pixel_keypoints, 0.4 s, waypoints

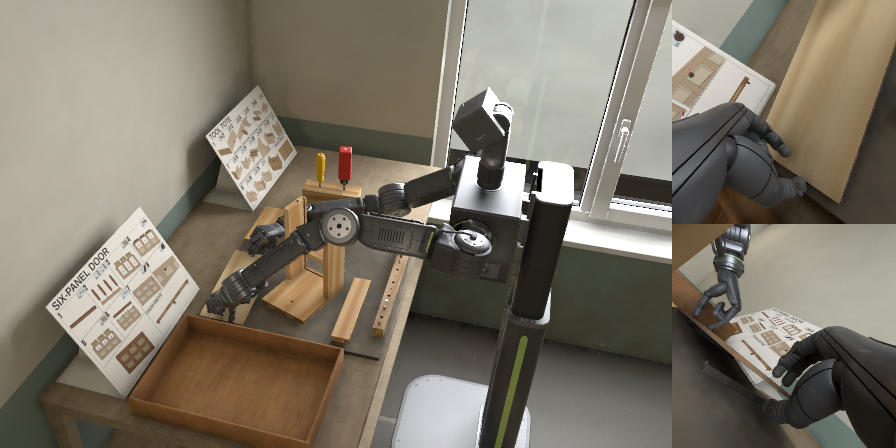R -241 91 2028, -59 81 -3, -42 -34 -84, 22, tips 13 22 105, 20 57 105, 5 56 105, -8 34 56, -18 33 50. L -299 250 1839, -1 81 59, 69 43 -58, 14, tips 13 -21 104, 12 -58 105, 5 -37 62, -8 -33 55, -18 -33 50. Base. Camera 2134, 2 -81 -58

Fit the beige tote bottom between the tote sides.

R441502494421554496413546492t500500500i500499500m500500500r500500499l499500500 L386586500393639502387633499t500500500i500501500m500500500r500500500l500500499 B500500500
